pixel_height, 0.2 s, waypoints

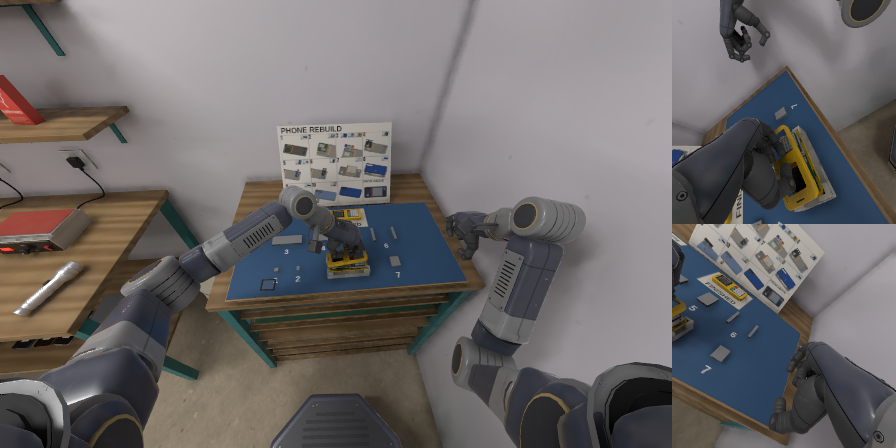R 306 460 361, -1 100 0, -8 0 100, 25, tips 16 19 107, 16 75 107, 6 43 74, -10 40 66, -21 39 59. L 29 533 380, 0 100 0, -99 0 -14, 3, tips 18 -33 107, 19 -58 107, 6 -44 67, -10 -41 60, -21 -41 54. Base. Camera 606, 0 72 69, 100 0 0

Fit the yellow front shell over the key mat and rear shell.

R453244146500500500501t500500500i500500500m500500500r500500500l500499500 L347257065500507500497t500498498i501503499m500500500r500500500l500500500 B500500500
